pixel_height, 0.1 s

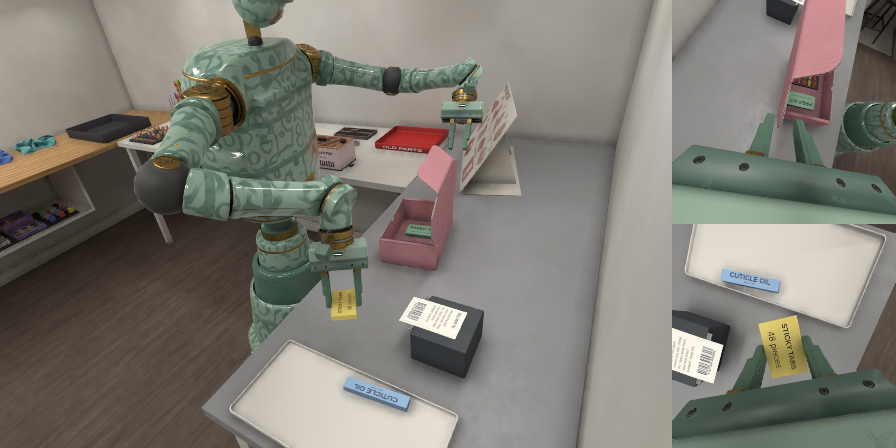R -54 548 597, -2 96 -29, -100 -1 3, 49. L 293 442 1073, -25 78 -57, -92 -1 39, 27. Base. Camera 671, -7 52 85, 99 13 0

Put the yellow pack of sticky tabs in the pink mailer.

R359277125501472500497 L457144228 B500500500
